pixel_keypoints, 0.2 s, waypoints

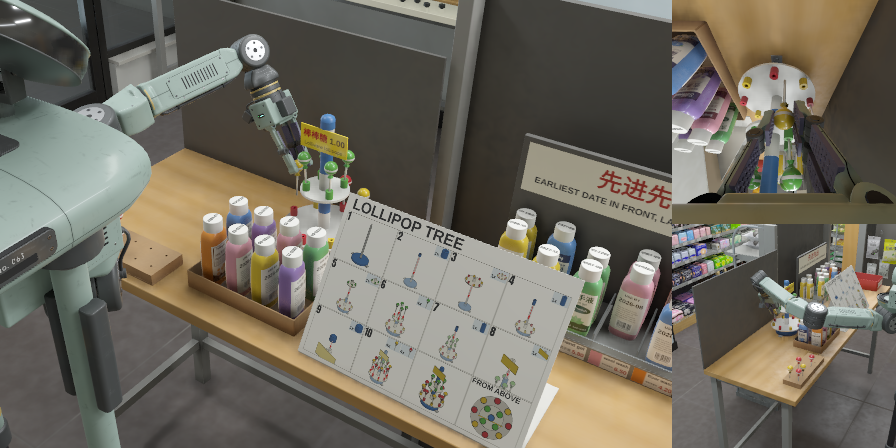R -84 -132 1604, 38 90 22, 55 -42 73, 23. Base. Camera 946, 4 -83 -55

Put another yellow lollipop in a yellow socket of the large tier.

R453329510472410512481401508 B500500500
